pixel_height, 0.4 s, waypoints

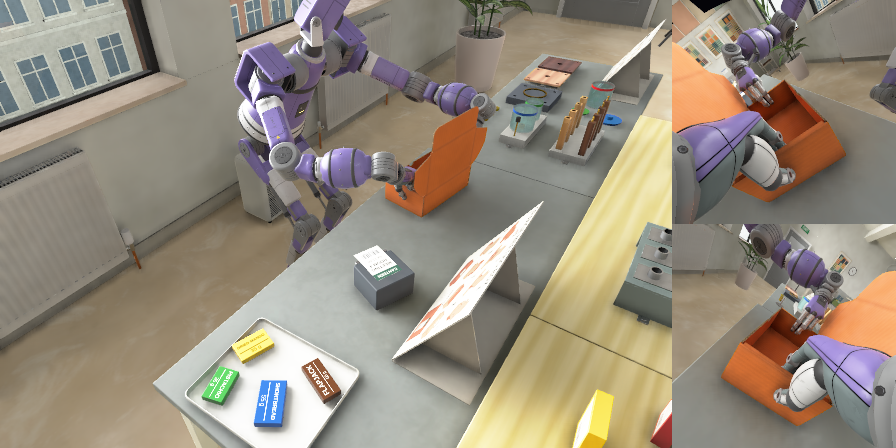R 198 868 1230, 13 98 12, 70 -18 69, 5, tips 16 38 124, 23 58 125, 6 58 125, -10 42 56. L 376 870 1405, -8 99 -9, 71 12 69, 7, tips 15 -33 124, 24 -55 126, 6 -55 126, -10 -41 63. Base. Camera 925, -2 62 78, 100 3 0

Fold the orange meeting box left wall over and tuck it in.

R405195051503500497495t500508497i499495498m500496498r499501500 L450165051501500501496t500497500i500501500m500502499r500500501 B500500500
